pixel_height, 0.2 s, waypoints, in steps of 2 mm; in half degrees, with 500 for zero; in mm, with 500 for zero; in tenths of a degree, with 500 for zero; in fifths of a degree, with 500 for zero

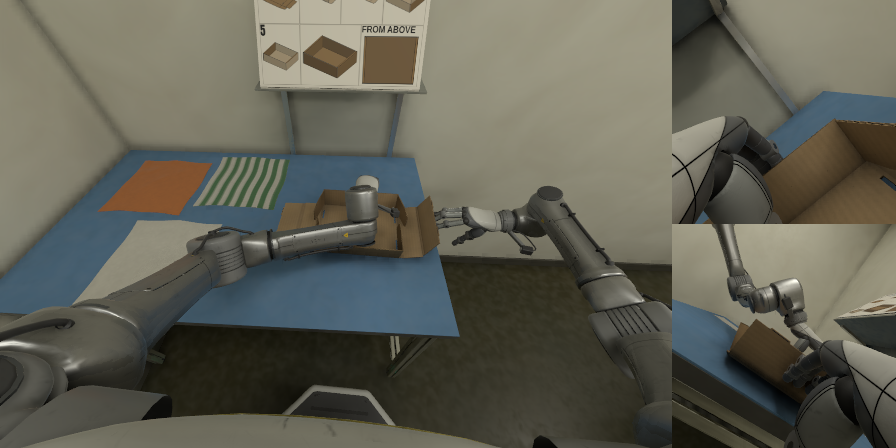R 332 606 462, -61 78 10, -77 -62 14, 104, tips 9 -10 133, 25 112 135, 7 115 135, -12 113 132. L 108 578 581, 6 95 32, -18 33 -93, 65, tips 8 13 132, 25 -68 135, 7 -68 136, -11 -67 131. Base. Head 5 50. Camera 1414, 0 77 64, 100 0 0

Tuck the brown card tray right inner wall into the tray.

R440232406500496499500t500500500i500500500m500499500r501500500 L368201416502499499499t500498501i502496502m500500500r500500500 B500500499 E501497
